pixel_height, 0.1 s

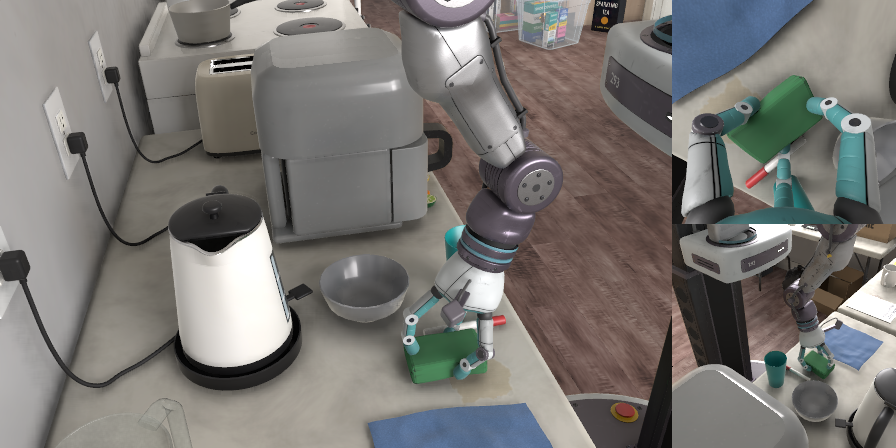R 87 520 555, -34 94 -9, -55 -12 83, 54, tips 0 -34 123, 28 16 123, -30 17 123. Camera 549, -4 52 85, 100 7 0

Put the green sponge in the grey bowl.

R421326063502500500496t500502500i499500500m502499500
